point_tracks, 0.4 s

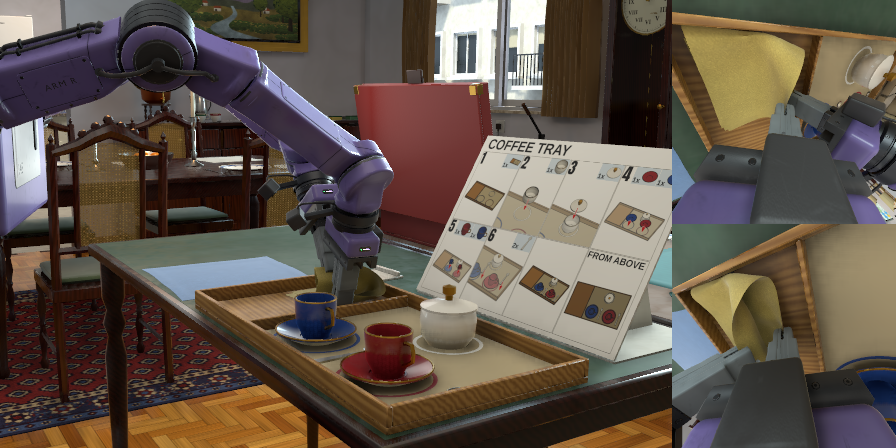R 10 110 1213, -12 89 44, 38 45 -81, 2. L -7 66 1244, 21 92 -34, 34 -39 -85, 2. Base. Camera 342, 0 -99 -17
0: (351.9, 225.4, 1.160)
1: (338.8, 290.5, 1.222)
2: (344.4, 297.9, 1.204)
10: (315.6, 196.2, 1.285)
11: (333.1, 262.0, 1.235)
12: (328.5, 266.9, 1.253)
base: (0.000, 0.000, 0.000)

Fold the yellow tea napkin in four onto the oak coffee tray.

0: (352.0, 226.2, 1.159)
1: (338.8, 291.0, 1.222)
2: (344.9, 299.2, 1.202)
10: (315.7, 196.6, 1.283)
11: (333.8, 262.2, 1.232)
12: (328.6, 267.5, 1.253)
